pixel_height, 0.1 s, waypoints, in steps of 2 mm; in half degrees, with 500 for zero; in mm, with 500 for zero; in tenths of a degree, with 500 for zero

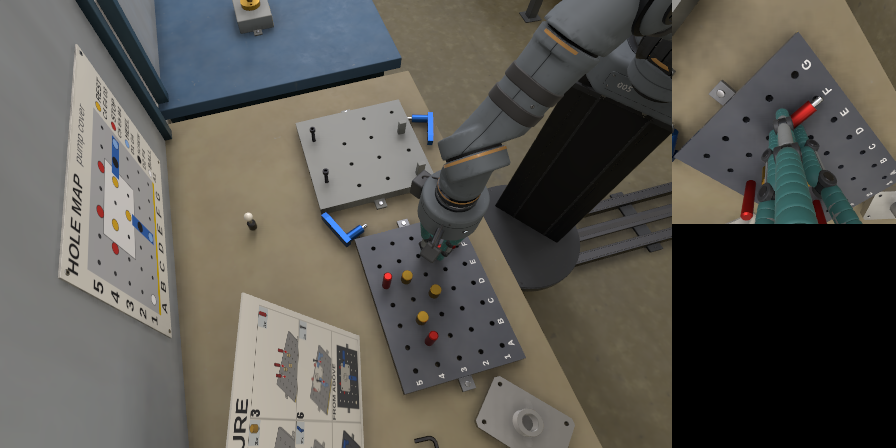R 161 711 323, 0 100 0, 97 0 26, 19. Base. Camera 1606, -4 88 47, 100 4 0

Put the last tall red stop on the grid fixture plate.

R438245460488491504497 B500500500
